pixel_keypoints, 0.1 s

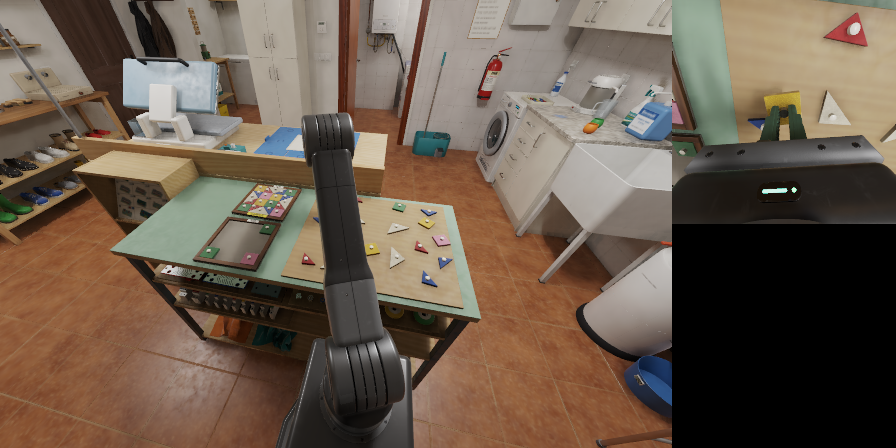R -15 -104 987, 0 74 67, 100 2 -2, 12. Base. Head 11 42. Camera 666, 0 -74 -67

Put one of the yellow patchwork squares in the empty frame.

R482426492481463492485463492 B500500500
